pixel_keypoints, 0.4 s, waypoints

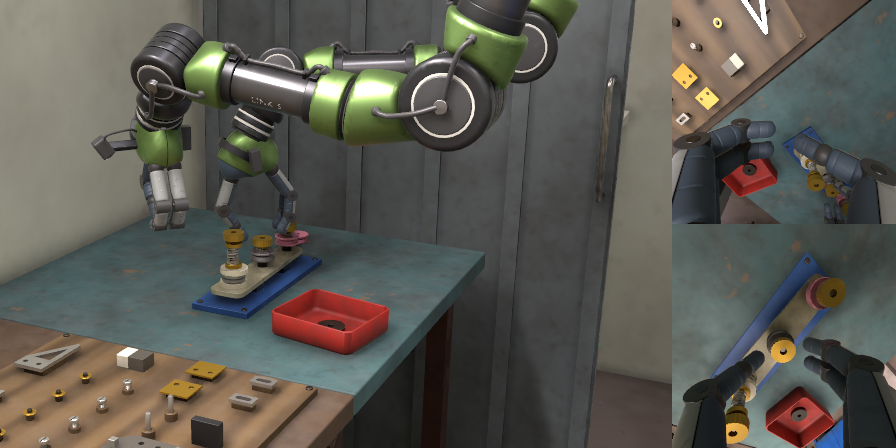R -114 4 1534, 14 92 36, 92 -26 31, 42, tips 0 -30 146, 12 29 146, -12 29 147. L -230 3 1328, -2 95 30, -41 -28 87, 17, tips 0 17 129, 12 -17 130, -12 -16 130. Base. Camera 560, 2 -95 -30

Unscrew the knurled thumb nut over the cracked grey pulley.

R411409504406527504442512503t500500500i500500501m500500500 L323369500321496501329509498t500501501i500499500m500499500 B500500500
